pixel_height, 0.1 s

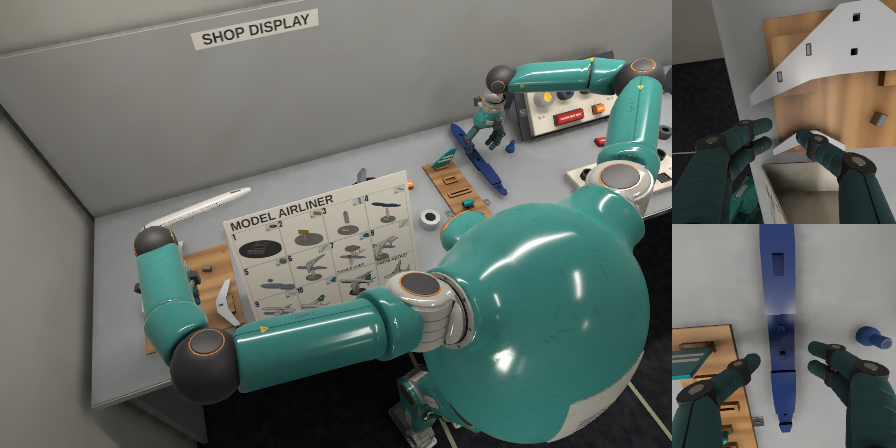R 420 868 949, 3 100 1, 95 -3 31, 52, tips 0 -35 145, 12 34 147, -12 34 147. L -342 830 398, 1 100 -6, -18 6 98, 25, tips 0 22 145, 12 -21 147, -12 -21 147. Base. Camera 930, -3 80 60, 100 3 0

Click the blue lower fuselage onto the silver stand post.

R479146058500500500499t500500500i500500500m500500500 L194308100500500500499t500500501i500500500m500500500 B500500500
